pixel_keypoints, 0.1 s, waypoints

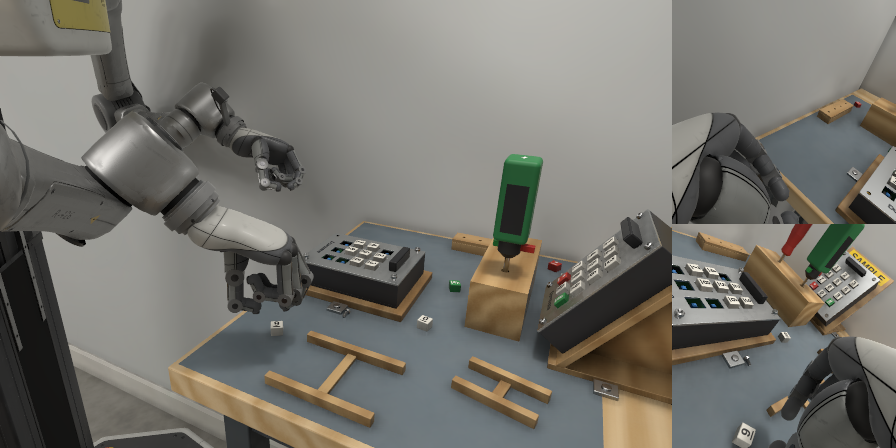R -81 106 558, 8 93 37, 100 -8 -1, 10, tips 17 32 122, 18 70 123, 7 47 80, -11 43 71. L -97 -66 853, 32 88 -35, -85 10 -52, 3, tips 17 -36 122, 18 -65 124, 7 -47 81, -11 -44 71. Base. Camera 1230, 1 -93 -36

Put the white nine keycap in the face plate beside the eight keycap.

R423485513427619512447616512t500502499i500498499m500500500r500500500 L432370500442447498456446501t500501500i500500500m500500500r500500501 B501499500
